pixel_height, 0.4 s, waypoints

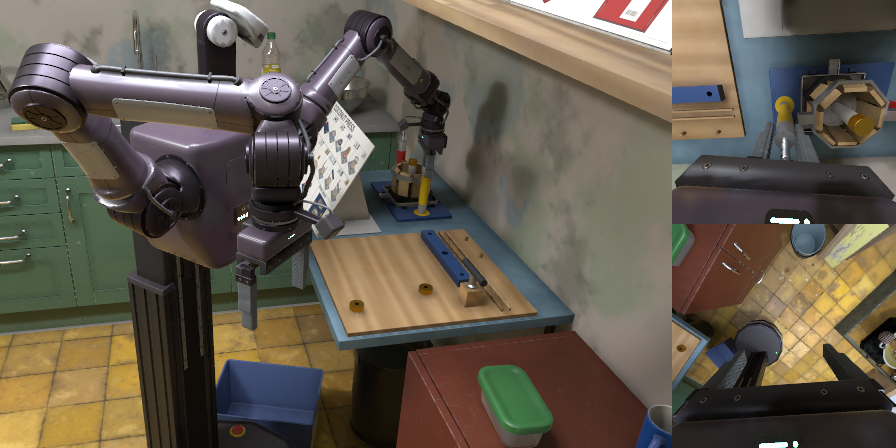R -61 498 735, 0 100 0, -50 0 -87, 110. L 299 692 1709, 0 100 0, -11 0 99, 29. Base. Camera 842, 2 46 89, 100 -5 0

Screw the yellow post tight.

R275298344500500500500 L426170150500502500486 B500500500
